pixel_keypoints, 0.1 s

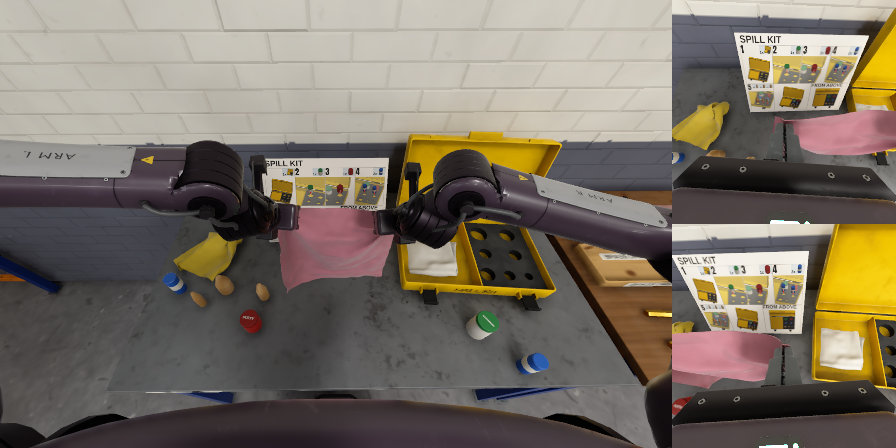R 122 -10 596, -8 -3 100, 99 -9 7, 2. L -120 -20 582, 8 -3 100, 99 8 -7, 2. Base. Head 0 52. Camera 798, 0 -62 -79

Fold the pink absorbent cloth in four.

R570493500548492500555491500 L427485500450486500442485500 B500500500
